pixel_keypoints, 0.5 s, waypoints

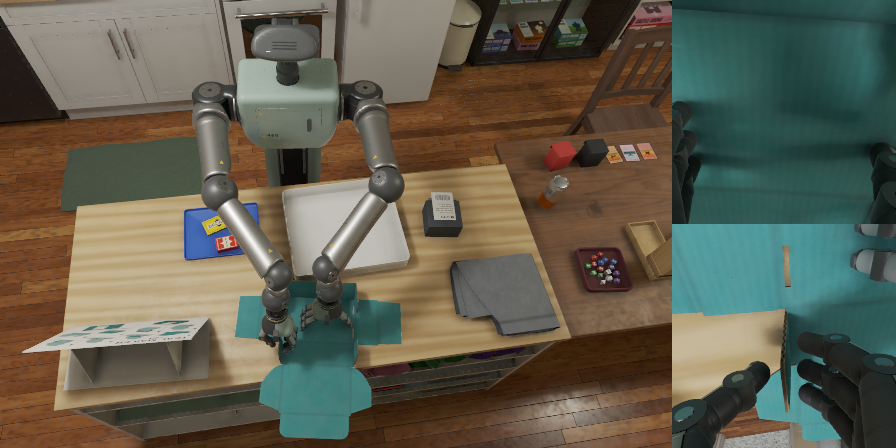R -171 361 1541, -4 70 71, 100 4 1, 20, tips 0 -20 145, 23 19 147, 0 18 147, -23 18 147. L -32 313 1623, -6 57 82, 100 7 3, 126, tips 0 76 145, 23 -75 146, 0 -74 146, -23 -74 147. Base. Camera 1584, 4 -49 -87

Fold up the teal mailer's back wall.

R441644500439677500446678500t500509500i500491500m500490500r500490500 L491623513511649512469645513t500477507i500547507m500500500r500501500 B500500500
